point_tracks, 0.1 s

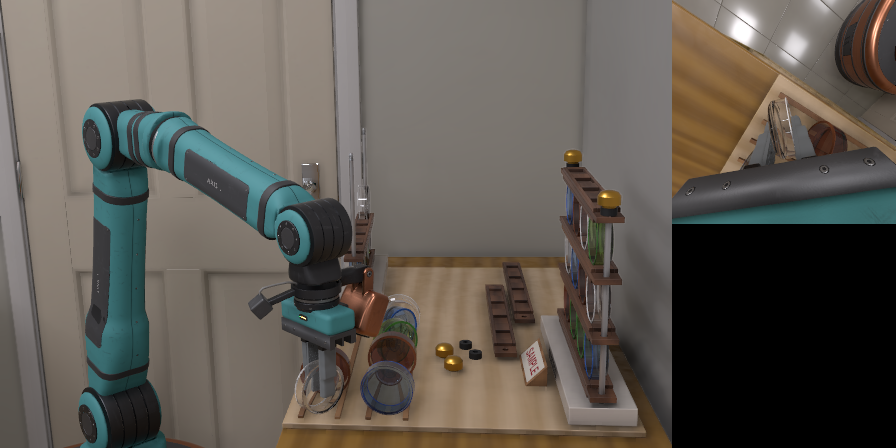R -22 227 1248, 3 97 24, -63 -16 76, 22. Camera 560, -3 -97 -23
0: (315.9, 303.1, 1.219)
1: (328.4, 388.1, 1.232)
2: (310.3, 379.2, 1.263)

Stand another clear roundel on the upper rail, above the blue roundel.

0: (316.2, 297.2, 1.218)
1: (323.9, 380.0, 1.238)
2: (315.2, 375.9, 1.253)
